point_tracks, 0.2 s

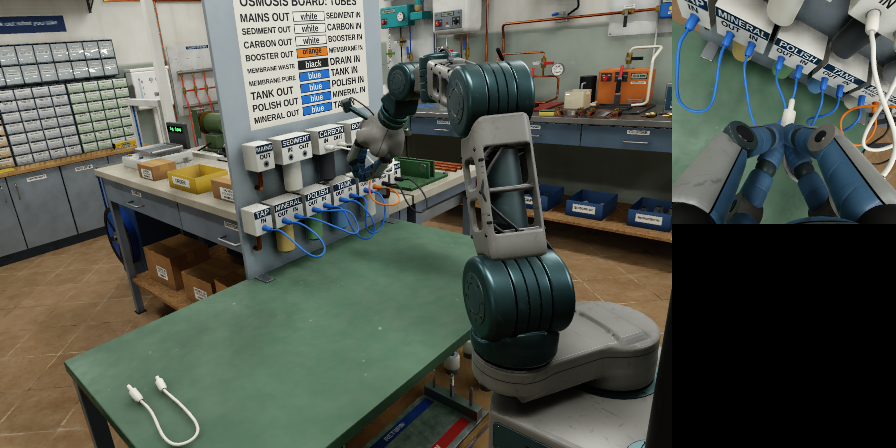R 61 -122 1119, -31 57 76, 90 -7 43, 3, tips 0 -9 159, 9 0 160, 0 12 159, -11 0 161. Base. Camera 538, -8 -94 -34
0: (381.9, 132.8, 1.027)
1: (357.2, 169.9, 1.114)
2: (366.0, 169.7, 1.123)
3: (0.000, -0.009, 0.159)
4: (0.009, 0.000, 0.160)
5: (0.000, 0.012, 0.159)
6: (-0.011, 0.000, 0.161)
base: (0.000, 0.000, 0.000)

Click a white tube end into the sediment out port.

0: (371.6, 118.6, 1.034)
1: (345.9, 157.5, 1.116)
2: (353.9, 159.2, 1.122)
3: (0.000, 0.005, 0.152)
4: (-0.012, 0.000, 0.149)
5: (0.000, -0.006, 0.149)
6: (0.011, 0.000, 0.148)
